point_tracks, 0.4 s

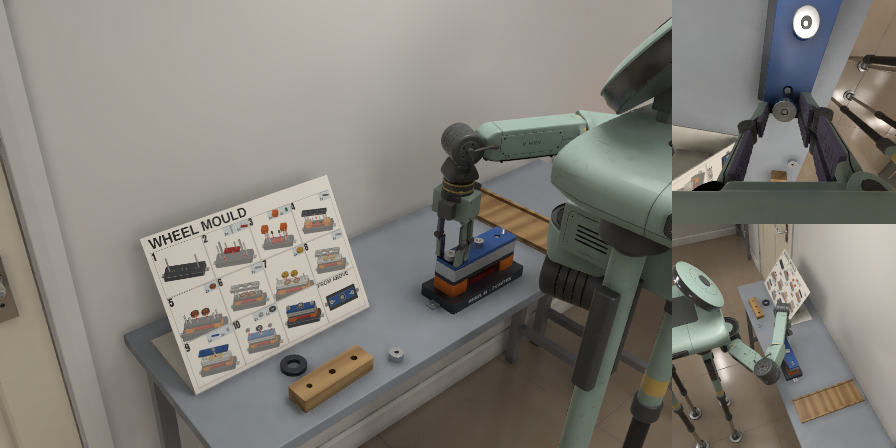R 244 58 1366, 0 86 51, 77 32 -55, 38. Base. Camera 865, 0 -86 -50
0: (455.4, 200.5, 1.305)
1: (438.1, 245.5, 1.382)
2: (461.9, 255.0, 1.350)
base: (0.000, 0.000, 0.000)

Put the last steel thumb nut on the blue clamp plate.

0: (453.2, 191.2, 1.276)
1: (434.4, 238.7, 1.349)
2: (460.9, 246.0, 1.325)
